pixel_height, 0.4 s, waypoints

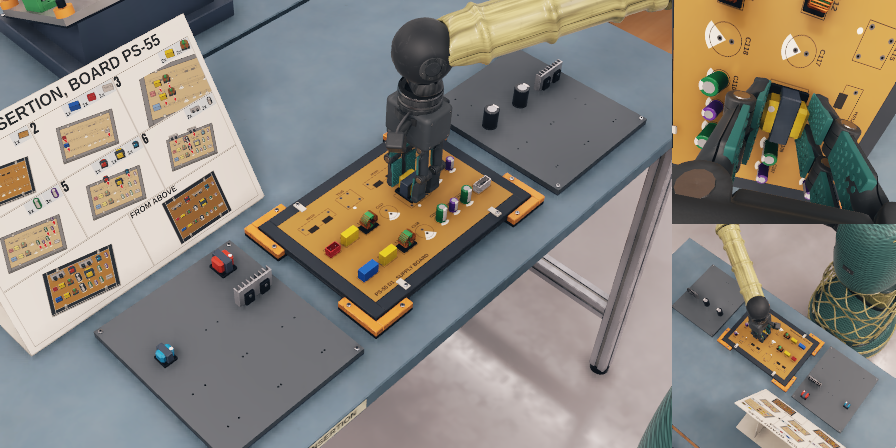R 117 1044 1089, 0 100 0, -70 0 71, 35. Camera 1102, 0 72 69, 100 0 0

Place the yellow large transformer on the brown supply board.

R412178054500500500490
